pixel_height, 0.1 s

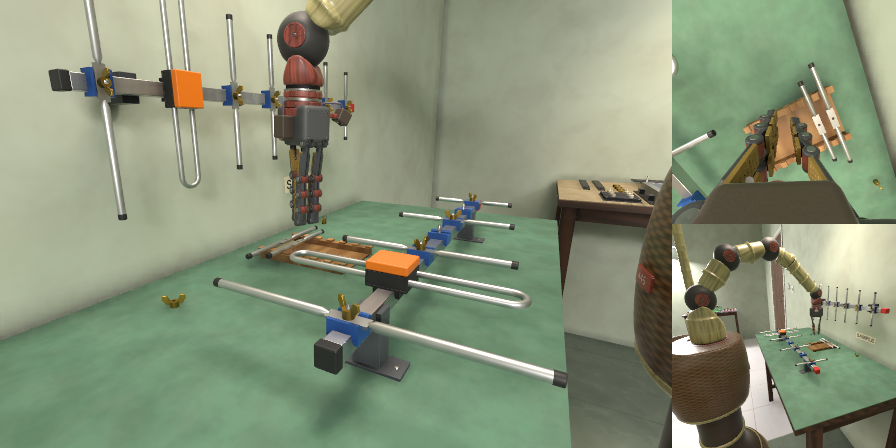R -61 144 632, -4 100 1, -59 -3 81, 18. Base. Camera 246, 0 26 97, 100 0 0

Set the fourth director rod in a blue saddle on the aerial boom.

R298217077503466501500 B500500500
